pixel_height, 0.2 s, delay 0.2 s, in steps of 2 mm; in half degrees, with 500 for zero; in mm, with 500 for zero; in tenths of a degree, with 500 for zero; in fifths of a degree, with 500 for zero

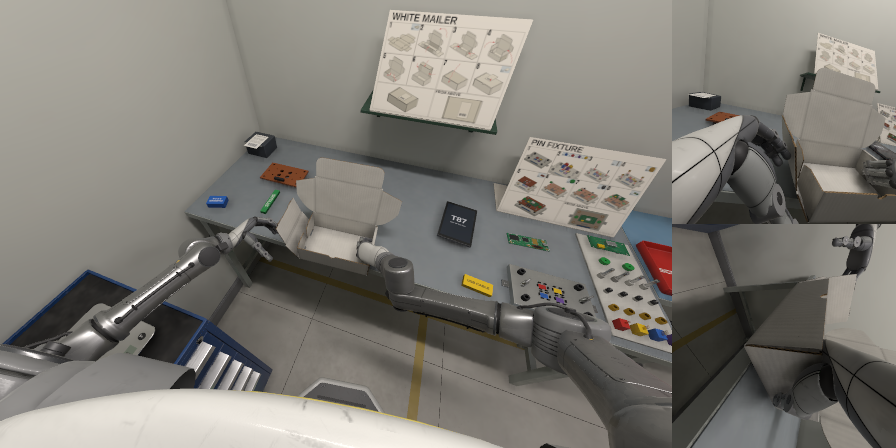R 135 720 474, 34 63 70, -91 4 41, 5, tips 18 46 134, 24 66 134, 6 68 134, -11 68 131. L -201 638 468, 79 61 7, -7 21 -97, 84, tips 7 22 128, 25 -78 135, 6 -77 135, -12 -78 132. Base. Head 10 50. Camera 1550, 0 77 63, 100 0 0

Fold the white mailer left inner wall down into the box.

R372249414502500499495t500517493i499496498m500498500r500497499 L289237459542476500497t500498501i500502501r500500500 B500500500 E500500
